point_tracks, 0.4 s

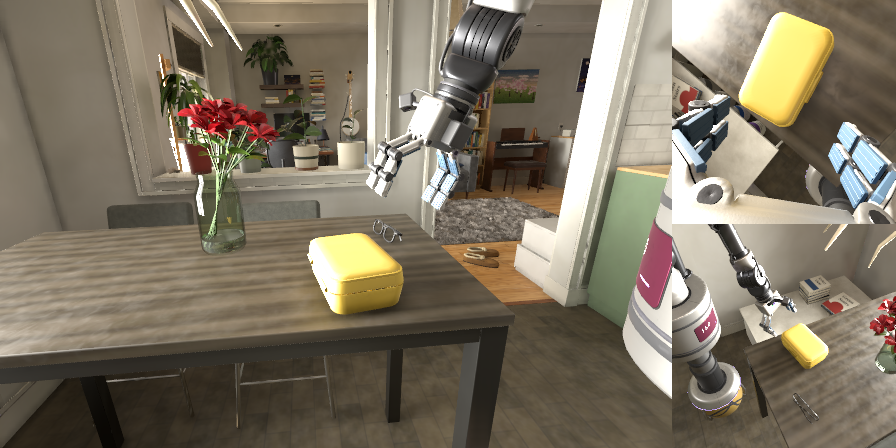R 118 -45 552, -37 86 36, 83 13 54, 120. Camera 321, -2 -95 -31
0: (438.4, 129.2, 0.509)
1: (372.7, 189.1, 0.515)
2: (431.6, 203.6, 0.590)

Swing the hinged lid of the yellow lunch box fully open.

0: (439.5, 154.2, 0.576)
1: (374.1, 192.8, 0.558)
2: (425.1, 226.4, 0.627)
